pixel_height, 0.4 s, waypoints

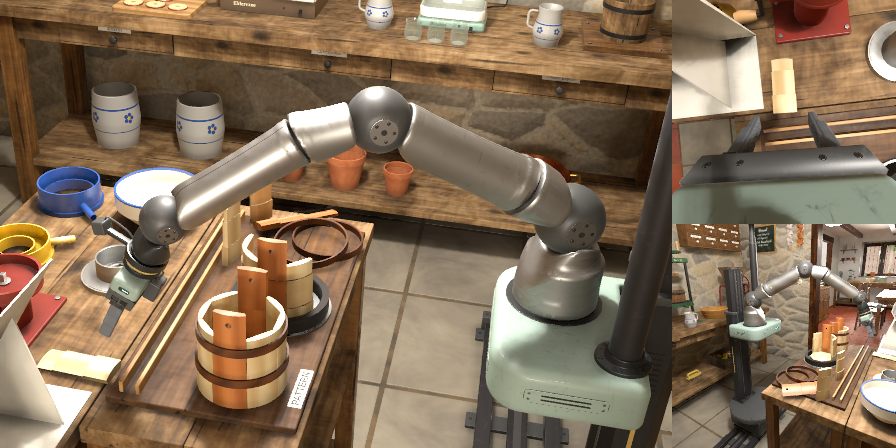R -327 908 1229, -42 90 11, 23 -1 97, 68. Base. Camera 1042, 2 50 86, 100 -4 0

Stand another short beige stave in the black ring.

R085360022501501509500 B500500500
